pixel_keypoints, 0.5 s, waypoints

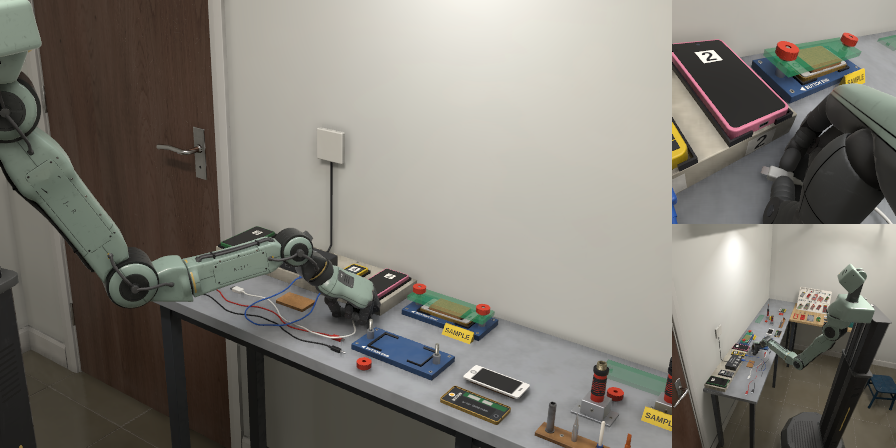R 42 216 1914, 3 76 65, 99 4 -10, 0, tips 23 41 128, 25 68 130, 8 52 79, -13 50 71. Base. Camera 1728, 0 -92 -38

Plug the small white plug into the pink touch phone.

R513571491513623495522623494t500505499i501496498m500502497r500502496
